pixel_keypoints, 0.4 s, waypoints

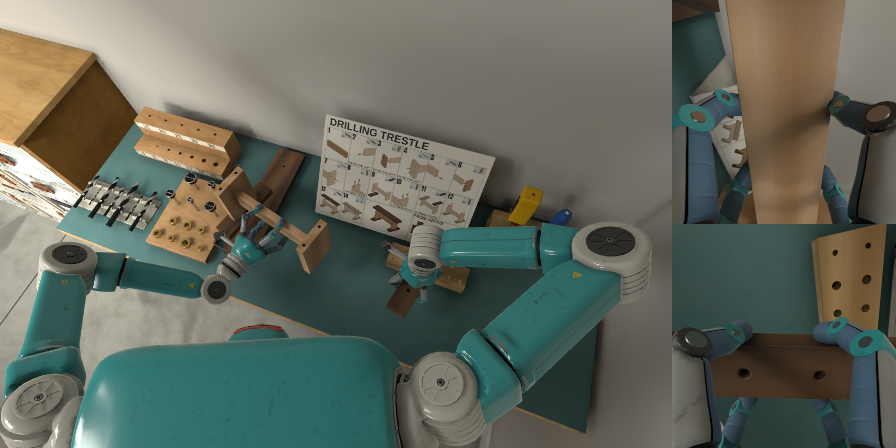R 191 139 945, 6 44 90, 98 -20 3, 69, tips 0 -42 123, 40 0 123, 0 40 123, -38 0 123. L -158 -7 978, 58 -74 34, -61 -67 -43, 78, tips 0 48 123, 44 0 123, 0 -43 122, -49 0 122. Base. Camera 1025, -7 -44 -90

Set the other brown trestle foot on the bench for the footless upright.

R542561518526590516555581515t500528491i460502482m501460483r539502482 L405549498425477502447511495t500456485i440496464m507557461r555497473 B500500500
